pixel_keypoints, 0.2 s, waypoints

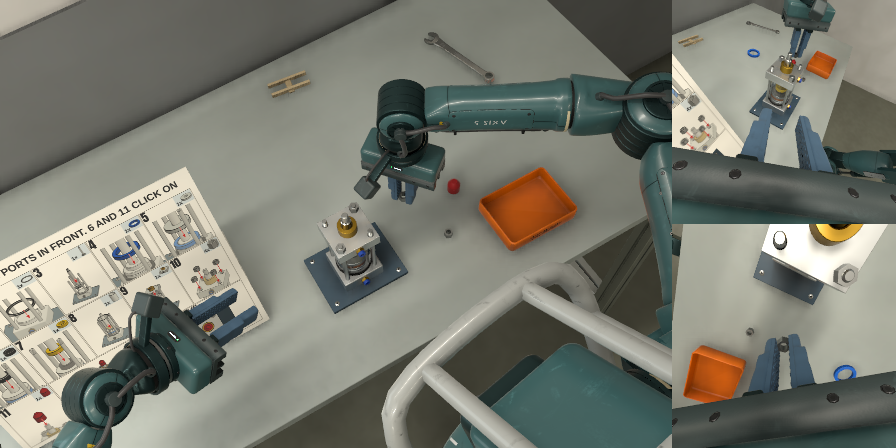R 104 -48 1029, 10 47 88, -91 -31 27, 12. L -127 108 866, 64 -39 67, 74 55 -39, 28. Base. Camera 1019, -11 -47 -88

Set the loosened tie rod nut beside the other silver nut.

R586394536590462533581450533 L328694500 B500500500
